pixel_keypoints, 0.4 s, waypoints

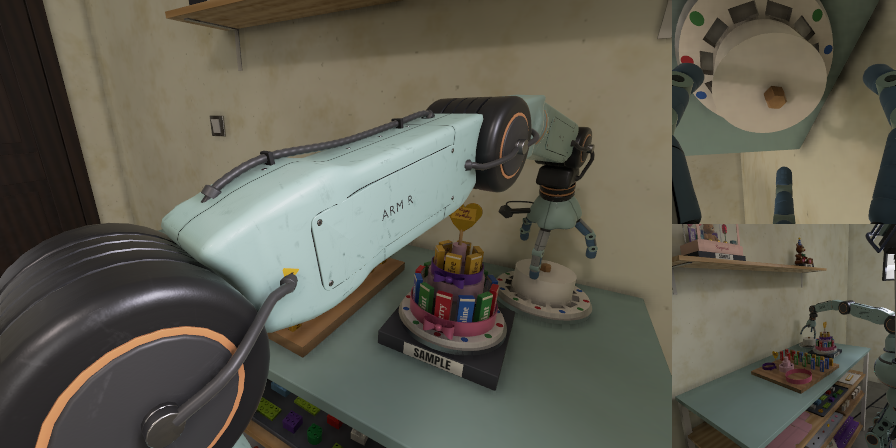R 474 65 745, 23 83 52, 71 -51 49, 138, tips 0 -78 146, 66 39 146, -66 39 146. Base. Camera 1286, 0 -94 -34

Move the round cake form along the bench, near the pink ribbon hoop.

R716477502696574504723518500t500503500i498499500m502499500
